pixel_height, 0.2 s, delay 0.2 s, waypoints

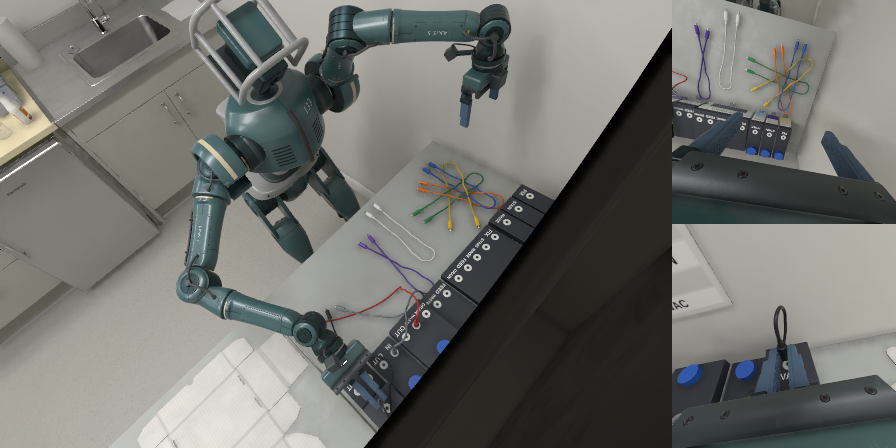R -73 871 115, 64 42 -64, -70 0 -71, 11. L 238 667 741, 0 100 0, 72 0 70, 110. Base. Camera 1039, -16 82 54, 98 19 0

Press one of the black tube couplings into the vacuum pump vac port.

R378398163500500500489 L478107372 B500500500
